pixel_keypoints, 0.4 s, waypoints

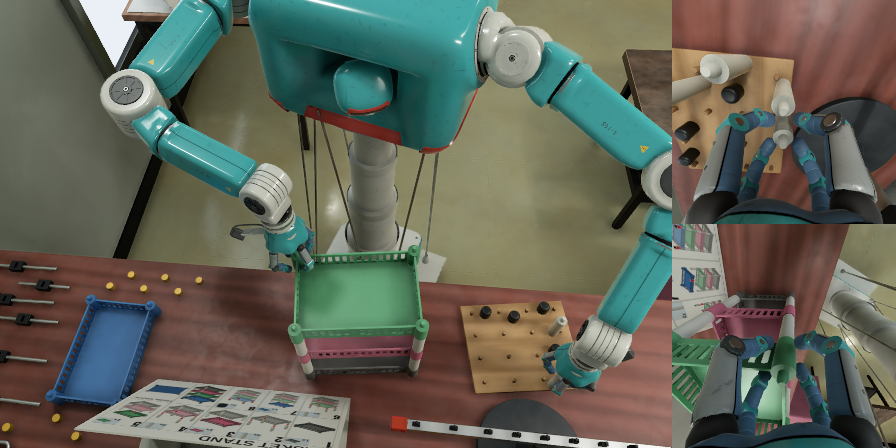R -78 70 1027, 18 59 79, 69 -65 33, 35, tips 0 -24 123, 24 0 123, 0 24 123, -24 0 123. L 465 313 1058, 5 54 84, 79 50 -37, 31, tips 0 22 123, 22 0 123, 0 -22 123, -22 0 123. Base. Camera 1168, -6 -53 -85

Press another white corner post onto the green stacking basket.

R444498500449566499471535501t500500500i500500500m500500499r500500500 L745698500729730505720722495t500482492i477500489m500523489r523500488
